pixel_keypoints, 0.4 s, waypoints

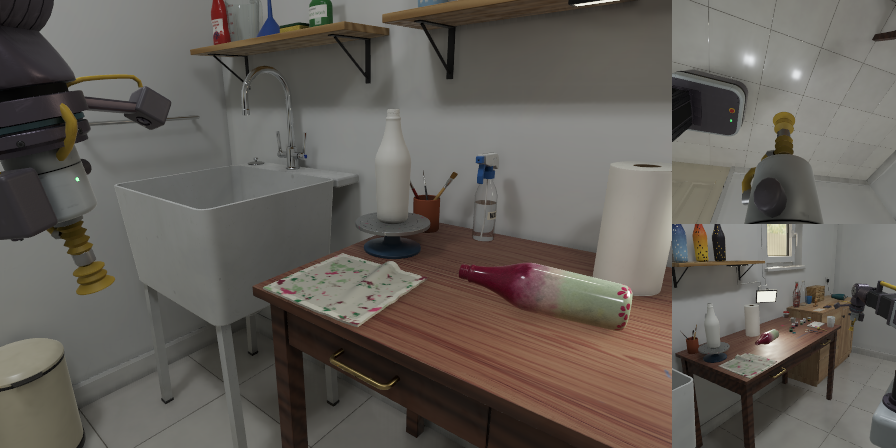R -167 43 294, 16 92 37, 97 -7 -25, 40. Camera 366, -3 -96 -29

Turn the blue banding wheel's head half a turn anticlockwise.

R246345783290545750345527761
